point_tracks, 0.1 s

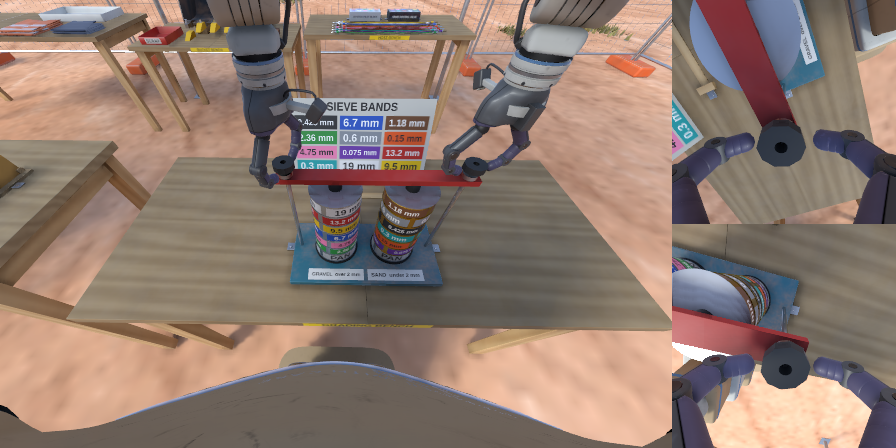R 246 -94 405, 1 60 80, 98 -16 11, 50, tips 0 -33 131, 0 33 132. L -94 -98 408, 0 59 81, -36 75 -55, 50, tips 0 33 132, 0 -33 132. Base. Camera 547, 0 -59 -80
0: (512.5, 102.6, 0.309)
1: (452.9, 173.4, 0.401)
2: (488.3, 168.4, 0.409)
3: (0.000, -0.033, 0.131)
4: (0.000, 0.033, 0.132)
10: (267.6, 101.5, 0.311)
11: (273.6, 181.8, 0.389)
12: (292.1, 157.9, 0.427)
13: (0.000, 0.033, 0.132)
14: (0.000, -0.033, 0.132)
base: (0.000, 0.000, 0.000)

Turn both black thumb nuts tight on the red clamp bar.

0: (512.7, 102.8, 0.309)
1: (454.6, 175.1, 0.399)
2: (487.2, 167.0, 0.412)
3: (0.000, -0.034, 0.131)
4: (0.000, 0.034, 0.132)
10: (268.1, 101.6, 0.311)
11: (276.1, 182.2, 0.388)
12: (290.3, 157.5, 0.428)
